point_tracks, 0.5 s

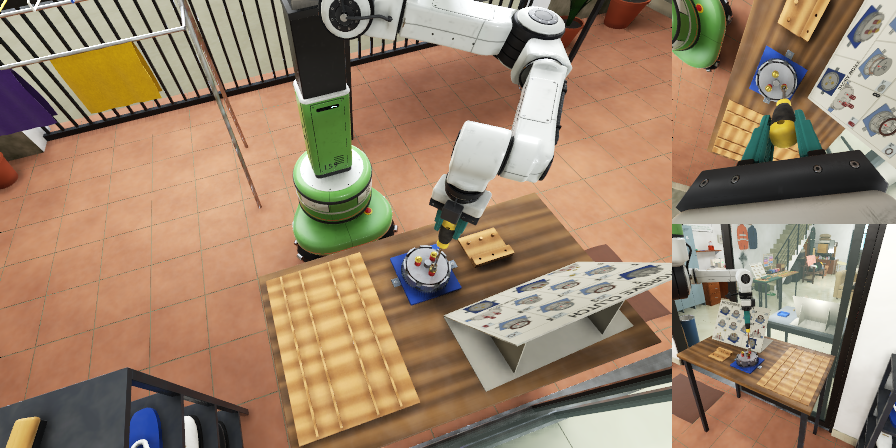R 240 7 712, 7 55 83, 83 43 -36, 31. Base. Camera 884, -7 -56 -83
0: (461.5, 190.2, 0.612)
1: (436.6, 220.9, 0.721)
2: (459.6, 231.5, 0.702)
base: (0.000, 0.000, 0.000)

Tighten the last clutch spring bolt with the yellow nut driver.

0: (461.4, 190.3, 0.613)
1: (447.5, 222.2, 0.718)
2: (448.4, 230.6, 0.706)
